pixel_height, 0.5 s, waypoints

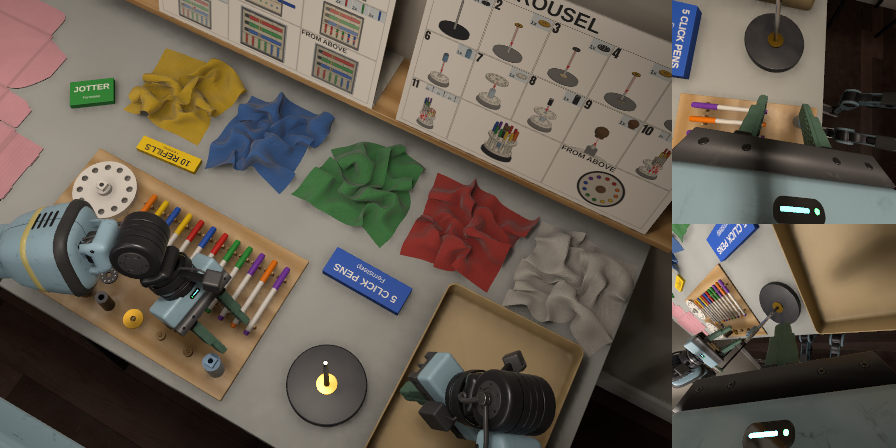R 105 993 197, -46 86 23, 61 50 -62, 0. L -163 1056 301, 50 79 -35, -58 0 -82, 45. Base. Camera 1163, 0 91 42, 100 0 0

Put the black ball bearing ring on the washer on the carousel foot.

R411390169500500500501 L174301085499565501500 B500500500
